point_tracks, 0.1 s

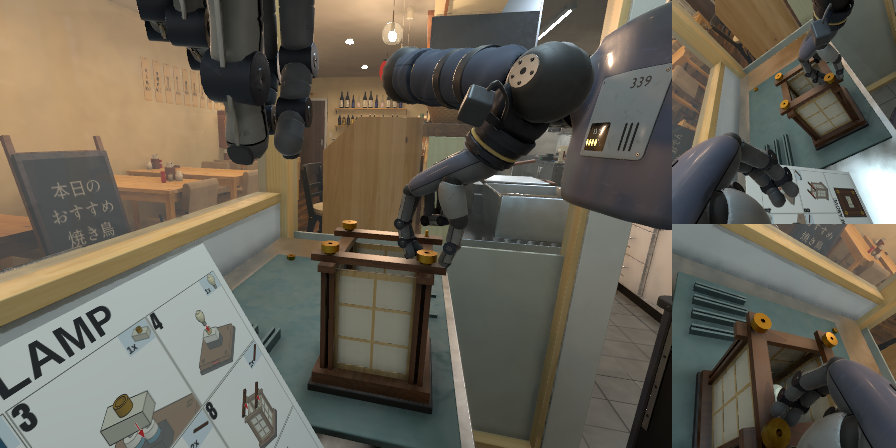R 119 35 451, -2 97 24, -67 -19 72, 31, tips 15 24 125, 24 70 126, 6 69 125, -10 41 64, -22 39 58. L -32 -41 146, -2 97 25, -5 24 -97, 20, tips 15 -29 124, 24 -65 125, 6 -64 125, -10 -40 66, -21 -39 60. Base. Camera 380, 2 -97 -24
0: (436.1, 155.6, 0.422)
1: (445.4, 255.4, 0.433)
2: (411.4, 245.6, 0.470)
3: (0.015, 0.024, 0.125)
4: (0.024, 0.070, 0.126)
5: (0.006, 0.069, 0.125)
6: (-0.010, 0.041, 0.064)
7: (-0.022, 0.039, 0.058)
10: (248.4, -249.9, 0.117)
11: (244.8, 123.1, 0.127)
12: (270.6, 125.8, 0.166)
13: (0.015, -0.029, 0.124)
14: (0.024, -0.065, 0.125)
15: (0.006, -0.064, 0.125)
16: (-0.010, -0.040, 0.066)
17: (-0.021, -0.039, 0.060)
base: (0.000, 0.000, 0.000)

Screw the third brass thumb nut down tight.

0: (434.9, 155.1, 0.422)
1: (446.4, 253.2, 0.440)
2: (407.9, 246.6, 0.463)
3: (0.015, 0.025, 0.124)
6: (-0.010, 0.041, 0.066)
7: (-0.021, 0.039, 0.059)
10: (249.1, -249.3, 0.117)
11: (245.3, 122.5, 0.127)
12: (271.1, 125.4, 0.166)
13: (0.015, -0.029, 0.125)
14: (0.023, -0.064, 0.126)
16: (-0.010, -0.040, 0.065)
17: (-0.021, -0.039, 0.059)
